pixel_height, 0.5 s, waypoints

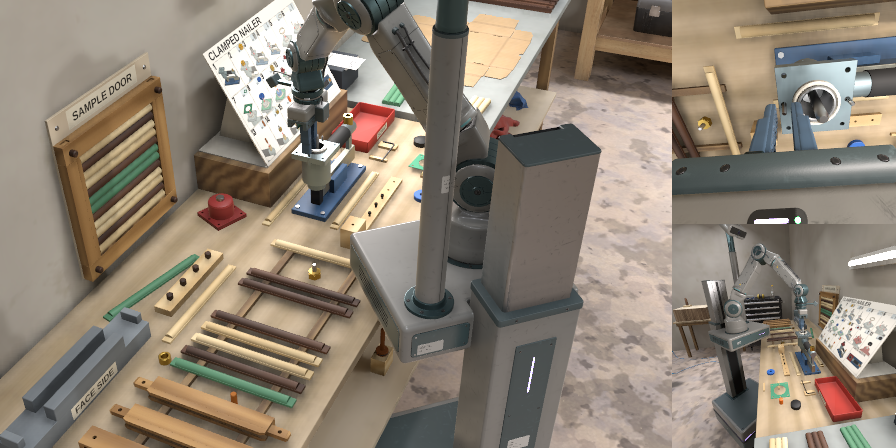R -66 987 1637, 0 100 0, 42 0 91, 14. Base. Camera 1179, 0 59 81, 100 1 0

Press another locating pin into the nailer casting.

R308138209 B500500500
